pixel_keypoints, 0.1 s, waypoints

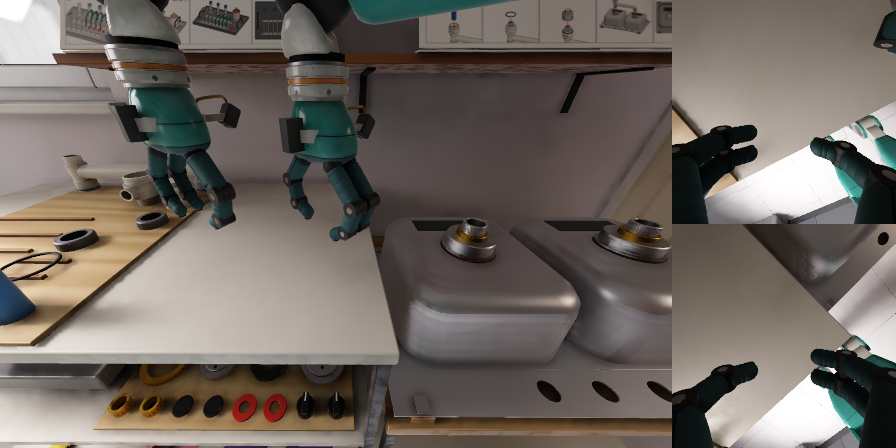R -16 1 301, 1 87 50, 70 35 -62, 52, tips 0 -35 132, 12 34 133, -12 34 134. L -174 -8 294, 0 86 51, 82 29 -49, 52, tips 0 35 133, 12 -34 133, -12 -34 133. Base. Head 0 30. Camera 268, 0 -87 -50

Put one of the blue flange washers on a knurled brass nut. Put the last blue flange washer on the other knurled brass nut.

R483357503472487498504513506t500500500i500501500m500500500 L334339503384502496353478506t500500500i500500500m500499500 B495554500 E499499
